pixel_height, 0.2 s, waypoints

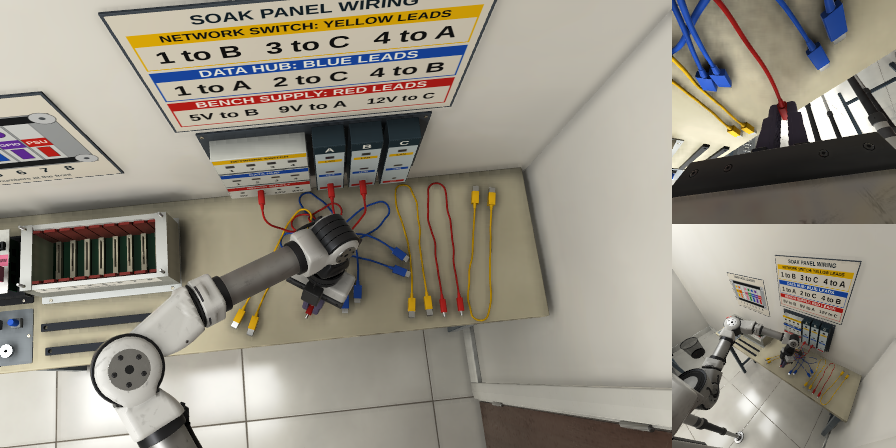R -42 1143 135, -18 91 -36, 89 0 -45, 11. Base. Camera 1189, 0 97 25, 100 0 0

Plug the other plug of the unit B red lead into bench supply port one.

R304302056501540500489
